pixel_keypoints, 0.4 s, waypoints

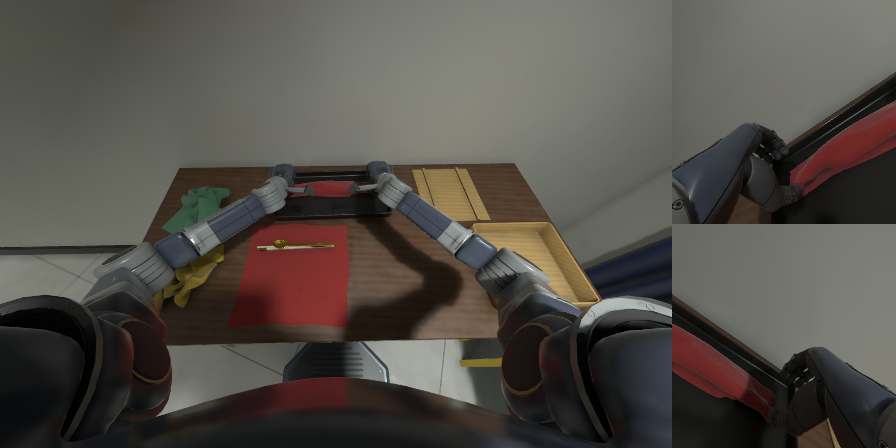R 124 -153 805, -5 18 98, -3 -98 18, 43, tips 15 18 124, 21 76 125, 4 76 125, -13 77 122, -27 79 110. L -155 -143 799, 3 18 98, 3 98 -18, 43, tips 15 -18 124, 21 -76 125, 4 -76 125, -12 -77 122, -28 -79 110. Base. Head 0 57. Camera 673, 0 -54 -84

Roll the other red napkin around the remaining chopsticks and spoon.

R547406454539450450537422463t500498500i500501500m500502500r500501500l500501500 L440411453450454449451425463t500501500i500499500m500499500r500499500l500499500 B500500500
